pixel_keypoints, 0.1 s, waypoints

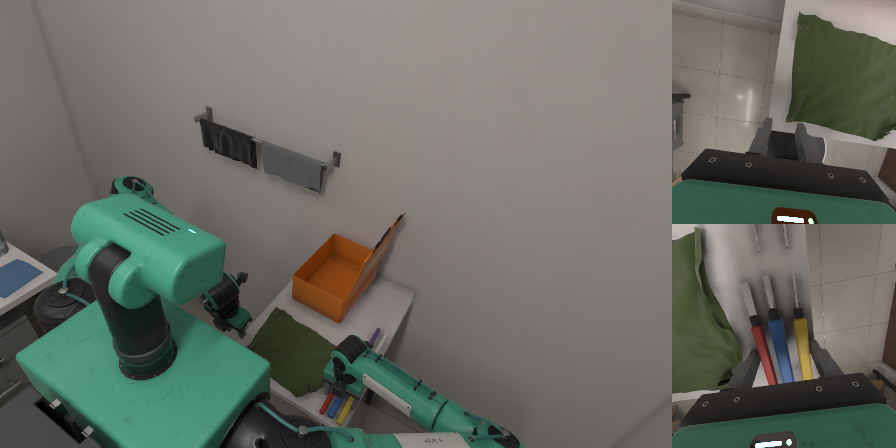R 14 483 1098, -10 78 61, 88 36 -32, 72. L -286 305 1130, 0 67 74, 87 37 -33, 35. Base. Camera 1063, 10 -79 -61

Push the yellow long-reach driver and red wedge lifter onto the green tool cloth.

R509722500491746499518768501 L392626499407663500392650500 B500501500
